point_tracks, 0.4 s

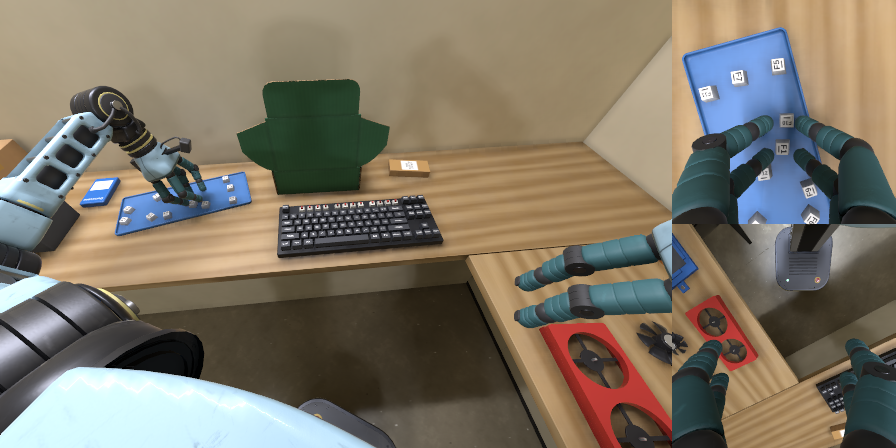R 235 87 213, 0 64 77, -91 -32 27, 112, tips 19 -66 131, 19 66 131, -19 66 131, -19 -66 131. L -345 -72 621, 31 59 75, 8 76 -64, 19, tips 19 18 131, 19 -18 131, -19 -18 131, -19 18 131. Base. Camera 1475, 0 -64 -77
0: (833.2, 243.5, 0.121)
1: (722.9, 364.9, 0.196)
2: (530.0, 296.3, 0.231)
3: (0.019, -0.066, 0.131)
4: (0.019, 0.066, 0.131)
5: (-0.019, 0.066, 0.131)
6: (-0.019, -0.066, 0.131)
10: (149.8, 153.5, 0.531)
11: (189.5, 198.7, 0.608)
12: (194.0, 187.5, 0.633)
13: (0.019, 0.018, 0.131)
14: (0.019, -0.018, 0.131)
15: (-0.019, -0.018, 0.131)
16: (-0.019, 0.018, 0.131)
base: (0.000, 0.000, 0.000)

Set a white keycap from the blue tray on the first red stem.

0: (831.5, 242.7, 0.122)
1: (722.4, 364.5, 0.196)
2: (529.7, 296.0, 0.231)
10: (155.8, 160.7, 0.548)
11: (194.1, 202.8, 0.627)
12: (197.6, 193.6, 0.648)
13: (0.019, 0.016, 0.131)
14: (0.019, -0.014, 0.130)
15: (-0.019, -0.014, 0.130)
16: (-0.019, 0.014, 0.130)
